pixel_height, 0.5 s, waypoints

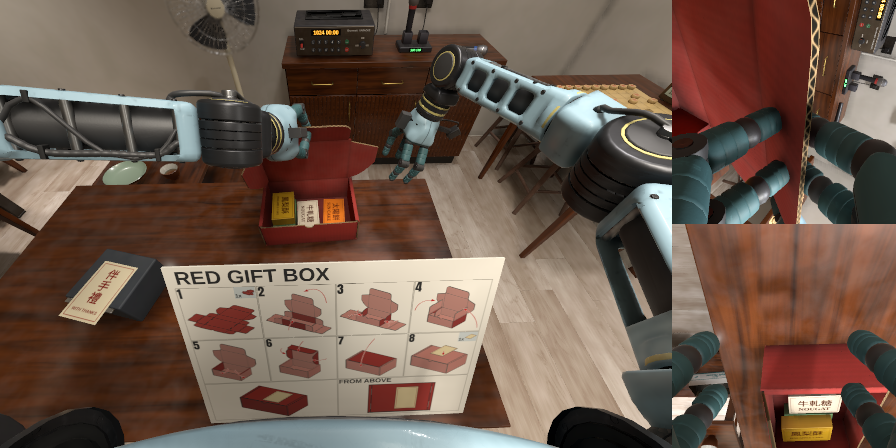R 147 409 492, -31 95 -2, 6 0 -100, 74, tips 18 -45 131, 19 45 131, -19 45 131, -19 -45 131. L -74 290 438, 20 54 82, -4 -83 55, 0, tips 19 6 130, 19 -8 130, -19 -3 129, -19 11 130. Base. Head 0 53. Camera 544, 0 80 60, 100 0 0

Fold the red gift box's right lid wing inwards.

R380169135500501500501t500500500i500500500m500500500r500500500 L297134249499500500500t500470478i500540467m500535470r500459465 B500500500 E500500
